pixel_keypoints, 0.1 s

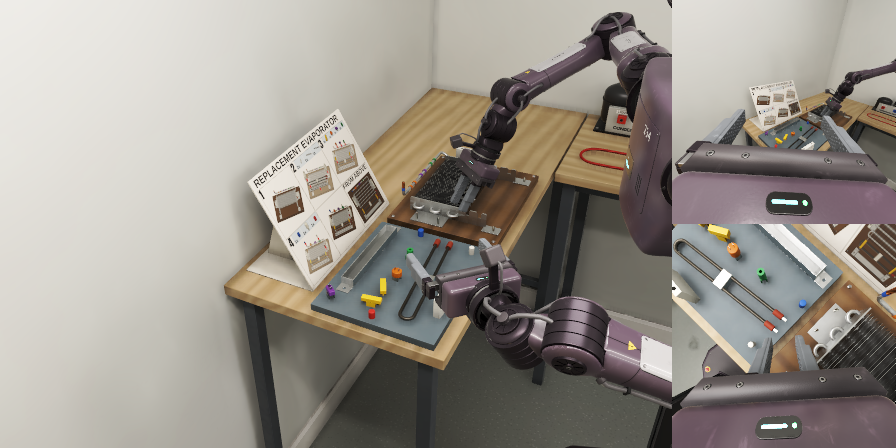R 304 -53 1706, -36 85 39, -33 -51 79, 32. L 173 47 1064, -29 -46 84, 96 -19 23, 110. Base. Camera 1045, -5 -83 -56

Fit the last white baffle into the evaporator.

R640417477626492476613478475 L648609500
